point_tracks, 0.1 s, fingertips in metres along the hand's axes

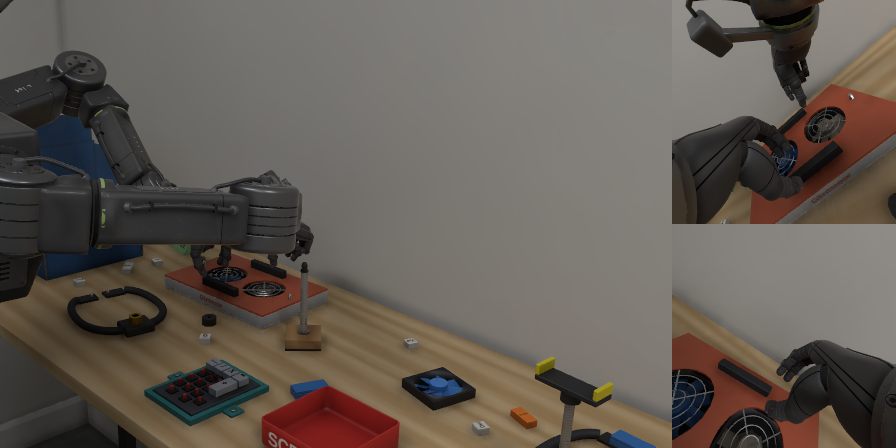R -100 63 1568, -20 83 53, 65 -29 70, 33, tips 13 17 104, 20 62 105, 5 62 105, -8 34 55, -18 33 50. L -227 77 1529, 10 89 45, -65 40 -65, 33, tips 13 -16 104, 20 -62 105, 5 -62 105, -8 -34 56, -18 -33 50. Base. Camera 629, 3 -95 -31
0: (293.1, 203.4, 1.505)
1: (272.1, 261.1, 1.550)
2: (291.7, 252.2, 1.587)
3 thumb: (0.013, 0.017, 0.104)
4 index: (0.020, 0.062, 0.105)
5 middle: (0.005, 0.062, 0.105)
6 ring: (-0.008, 0.034, 0.055)
7 little: (-0.018, 0.033, 0.050)
10: (200.8, 206.3, 1.476)
11: (201.1, 271.2, 1.512)
12: (222.5, 258.7, 1.547)
13 thumb: (0.013, -0.016, 0.104)
14 index: (0.020, -0.062, 0.105)
15 middle: (0.005, -0.062, 0.105)
16 ring: (-0.008, -0.034, 0.056)
17 little: (-0.018, -0.033, 0.050)
base: (0.000, 0.000, 0.000)

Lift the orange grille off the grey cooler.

0: (289.3, 201.8, 1.524)
1: (269.0, 258.6, 1.570)
2: (288.7, 249.8, 1.607)
3 thumb: (0.013, 0.016, 0.104)
5 middle: (0.006, 0.062, 0.105)
10: (209.2, 208.3, 1.462)
11: (209.3, 273.7, 1.498)
12: (230.8, 261.1, 1.532)
14 index: (0.020, -0.062, 0.106)
16 ring: (-0.008, -0.034, 0.055)
